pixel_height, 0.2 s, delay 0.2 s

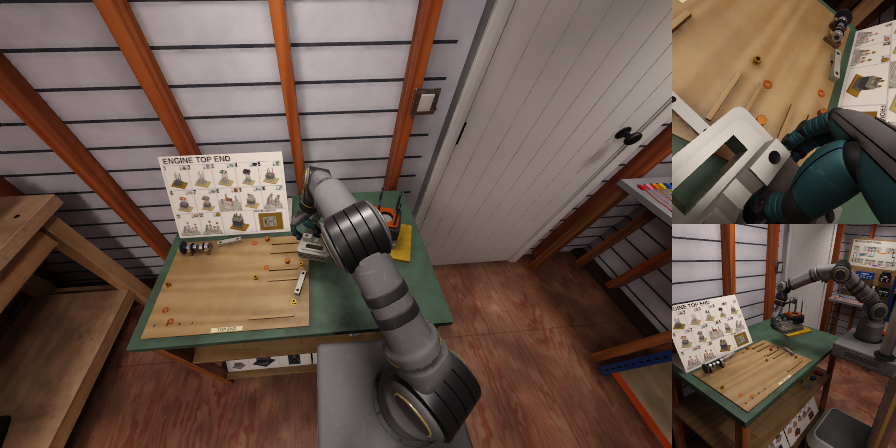R -86 615 473, 33 93 -14, -92 35 15, 39, tips 14 13 104, 18 65 105, 4 65 105. Base. Camera 744, 0 76 65, 100 0 0

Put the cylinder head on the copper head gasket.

R330211209502551499485t502531491i499478494m500488497 B500500500
